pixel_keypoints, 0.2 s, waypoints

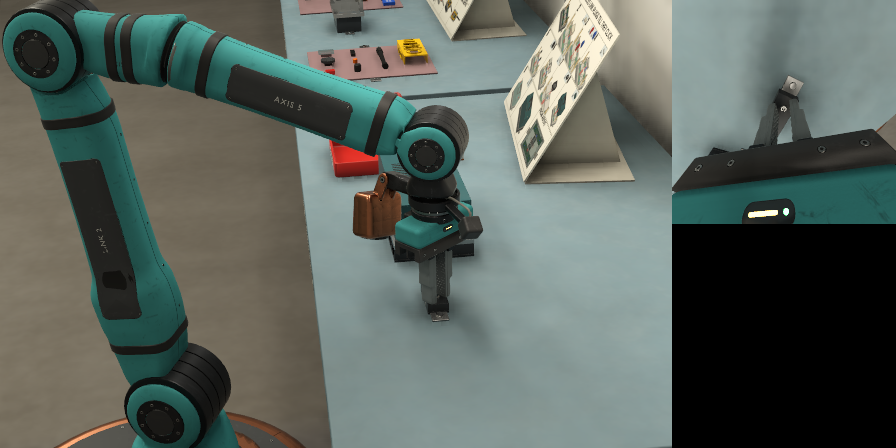R 141 94 1527, 6 90 44, -73 33 -59, 17. Base. Camera 782, -5 -90 -43

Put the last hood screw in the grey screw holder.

R597466496608573497588590495
